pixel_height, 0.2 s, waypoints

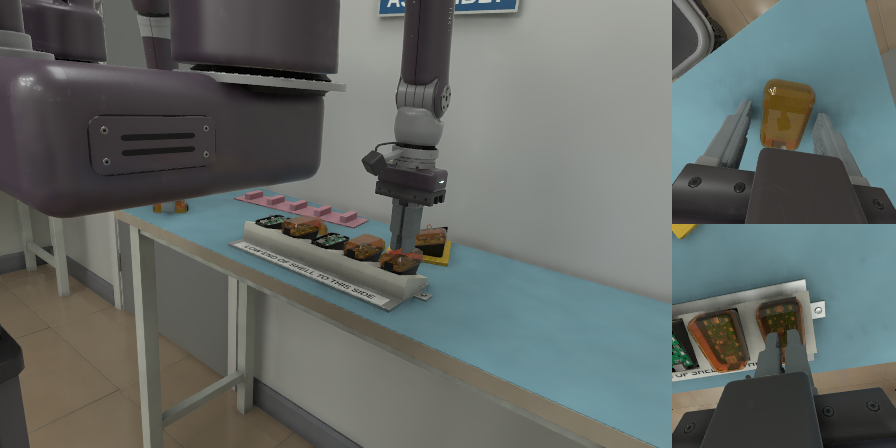R 124 223 650, 0 100 -1, 79 0 -62, 9. L -363 284 987, 0 100 0, -17 0 99, 65. Base. Camera 302, 2 30 96, 100 -8 0

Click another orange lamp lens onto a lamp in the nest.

R401249066500500500501 L170202019501500500477 B500500500
